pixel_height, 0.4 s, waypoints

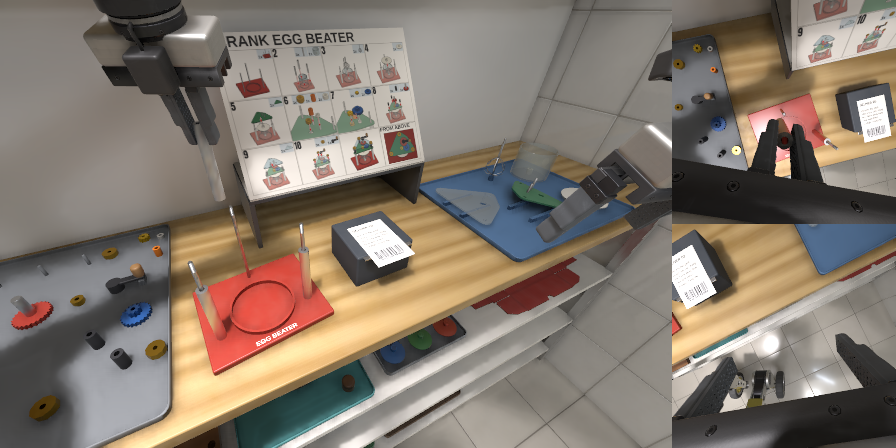R 292 191 255, -6 94 34, 98 0 19, 110. L -171 126 359, -1 95 31, 100 1 0, 14. Base. Camera 419, 0 60 80, 100 0 0

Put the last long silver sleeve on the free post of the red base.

R596222227 L209141281500500500486 B500500500
